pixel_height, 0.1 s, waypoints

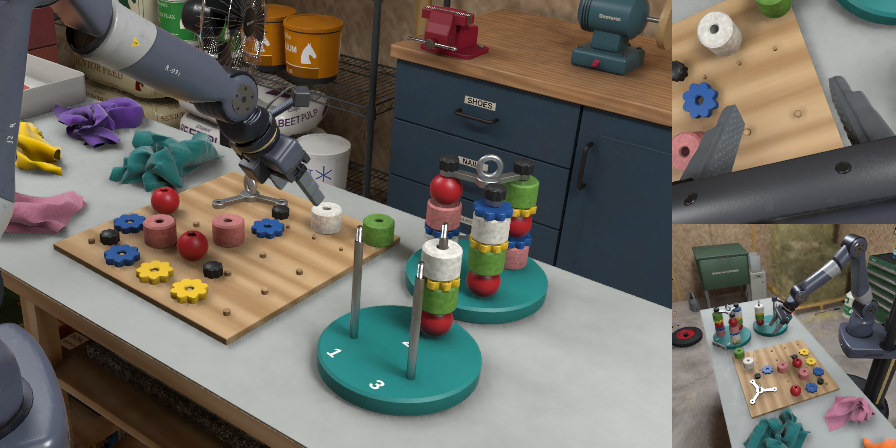R -38 552 1196, 43 80 42, 71 -1 -70, 70. Base. Camera 719, 2 45 89, 100 -4 0

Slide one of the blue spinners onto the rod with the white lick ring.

R272187141500499500500 B500500500
